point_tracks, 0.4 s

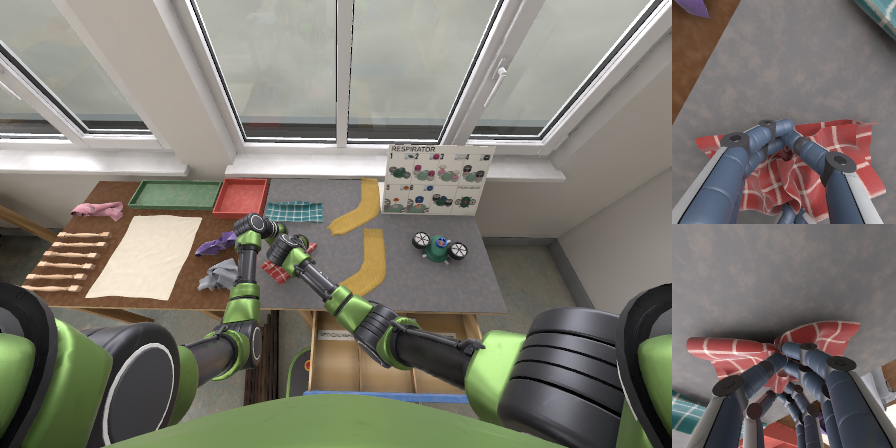R -158 133 915, -22 46 86, -59 64 -49, 0, tips 0 -6 146, 12 7 146, -12 6 148. L -223 96 970, -4 53 85, 84 -44 31, 0, tips 0 5 145, 12 1 144, -12 -6 147. Base. Head 0 57. Camera 1651, 0 -54 -84
0: (296.1, 245.9, 0.812)
1: (295.5, 256.0, 0.920)
2: (291.9, 259.7, 0.910)
3: (0.000, -0.006, 0.146)
4: (0.012, 0.007, 0.146)
5: (-0.012, 0.006, 0.148)
10: (274.9, 232.0, 0.868)
11: (282.2, 245.4, 0.973)
12: (277.7, 247.7, 0.967)
13: (0.000, 0.005, 0.145)
14: (0.012, 0.001, 0.144)
15: (-0.012, -0.006, 0.147)
base: (0.000, 0.000, 0.000)
head: (0.002, 0.999)

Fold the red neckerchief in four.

0: (294.4, 243.4, 0.798)
1: (294.8, 254.3, 0.906)
2: (291.2, 258.0, 0.897)
3: (0.000, 0.009, 0.139)
4: (0.012, -0.001, 0.143)
5: (-0.012, -0.007, 0.142)
10: (273.1, 228.1, 0.846)
11: (280.9, 242.3, 0.951)
12: (276.3, 244.8, 0.945)
13: (0.000, -0.020, 0.130)
14: (0.012, 0.015, 0.136)
15: (-0.012, 0.016, 0.136)
